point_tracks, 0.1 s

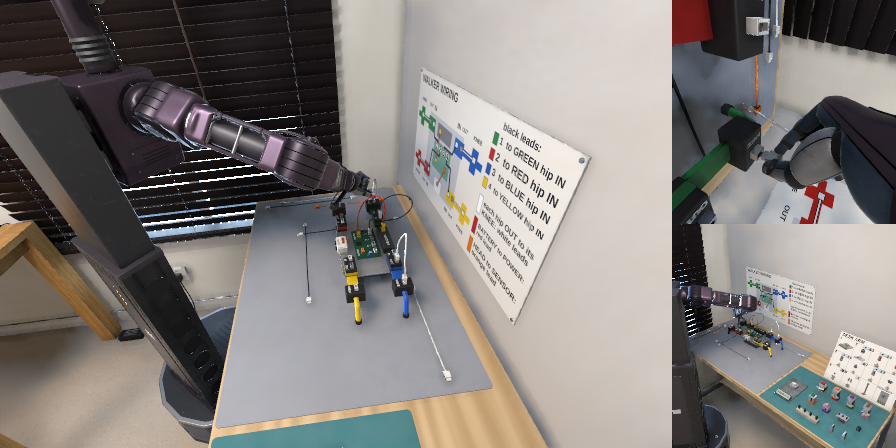R 116 -98 1002, 84 36 41, -22 -47 85, 2, tips 16 28 105, 13 49 105, 6 38 53, -9 36 47, -18 35 43. Base. Camera 646, -8 -80 -60
0: (339.9, 177.7, 0.953)
1: (371.4, 194.4, 0.992)
2: (369.3, 191.7, 1.011)
3: (0.016, 0.028, 0.105)
4: (0.013, 0.049, 0.105)
5: (0.006, 0.038, 0.053)
6: (-0.009, 0.036, 0.047)
7: (-0.018, 0.035, 0.043)
base: (0.000, 0.000, 0.000)

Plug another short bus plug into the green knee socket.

0: (340.7, 178.4, 0.954)
1: (371.5, 195.3, 0.996)
2: (369.7, 192.7, 1.013)
3: (0.015, 0.039, 0.102)
4: (0.015, 0.038, 0.101)
